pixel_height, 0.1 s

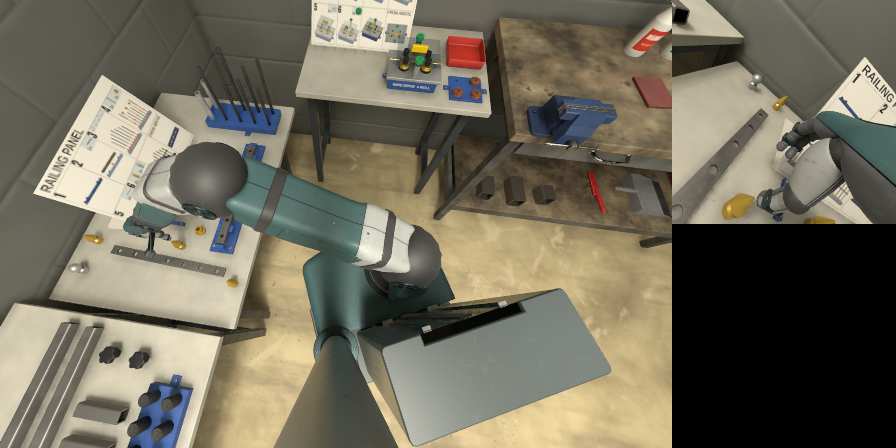R -555 717 241, -9 100 2, -97 -9 21, 55, tips 15 12 124, 24 82 126, 6 82 125. Base. Camera 814, 0 93 36, 100 0 0

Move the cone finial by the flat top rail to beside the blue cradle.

R162237095498500491499t500500500i500500500m500500500 B500500500
